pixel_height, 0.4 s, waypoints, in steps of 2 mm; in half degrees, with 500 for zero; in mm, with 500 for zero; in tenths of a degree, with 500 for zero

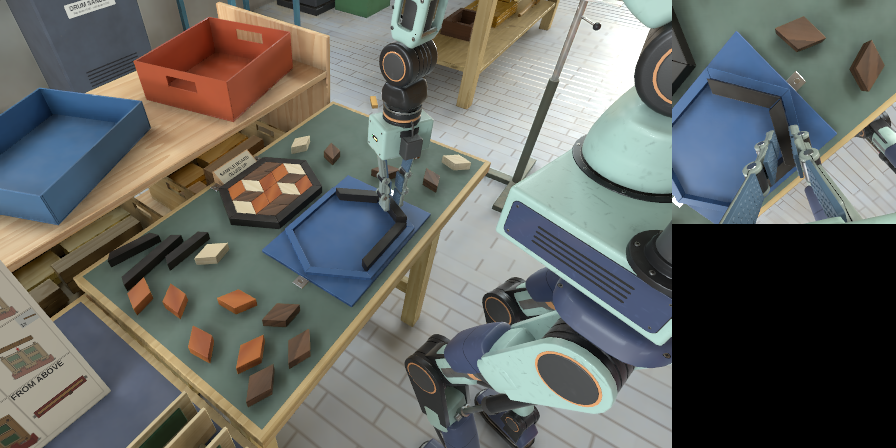R 111 578 647, 0 100 -1, 92 0 39, 18. Base. Camera 1343, 0 71 70, 100 0 0

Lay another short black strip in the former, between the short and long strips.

R390201377500500501495
